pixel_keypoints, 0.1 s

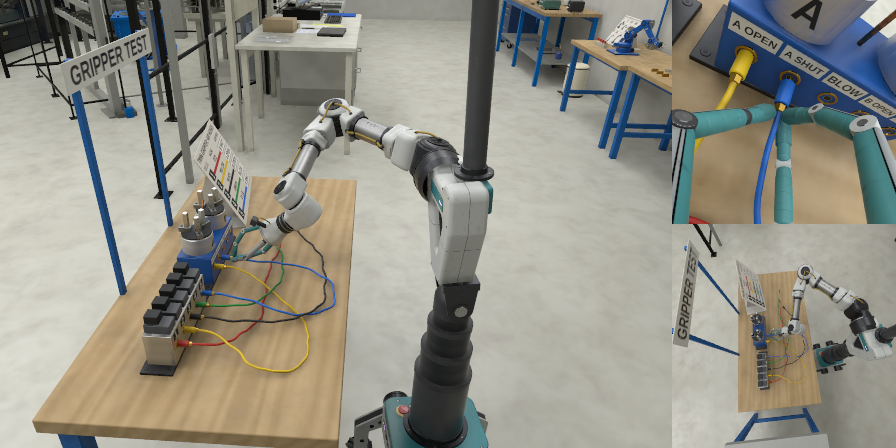R -304 98 1569, -75 47 46, 17 -55 82, 3, tips 0 -15 199, 4 1 198, -4 2 199. Base. Camera 917, 1 -87 -49

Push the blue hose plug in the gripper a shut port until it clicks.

R426520500398551498401542502t500512496i484492493m517491492 B500500500
